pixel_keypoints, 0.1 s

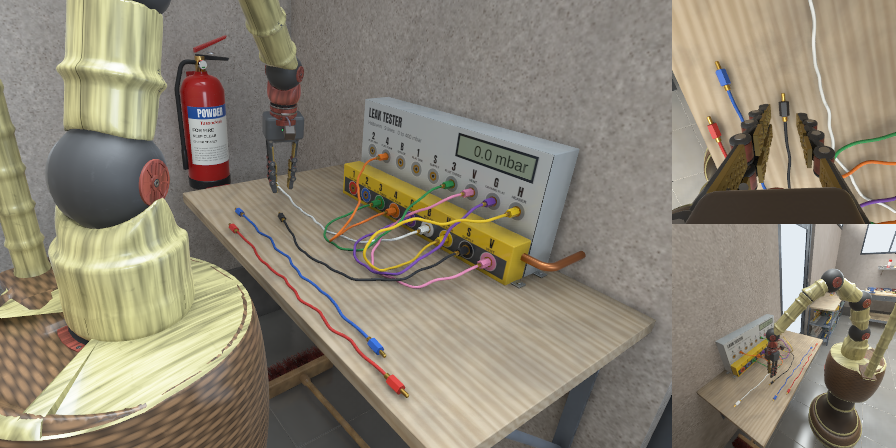R -138 -109 1172, -9 83 55, 95 -10 31, 30. Base. Camera 527, 4 -90 -43

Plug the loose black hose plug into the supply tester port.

R446372500 B500500500
